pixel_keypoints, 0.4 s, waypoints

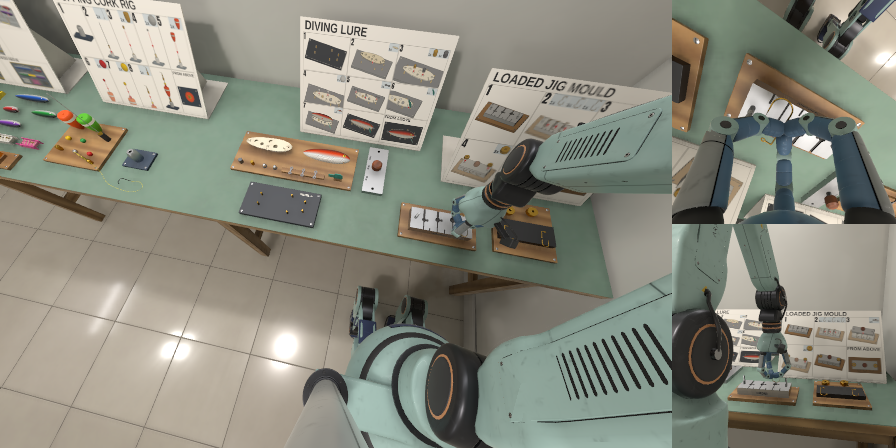R 325 2 593, 0 37 93, -98 -19 8, 0, tips 0 -8 132, 6 4 133, -7 4 132. Base. Camera 624, 0 -36 -93

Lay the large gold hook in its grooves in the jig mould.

R644474529623505523612502525t500504497i496498497m505497496 B500500500
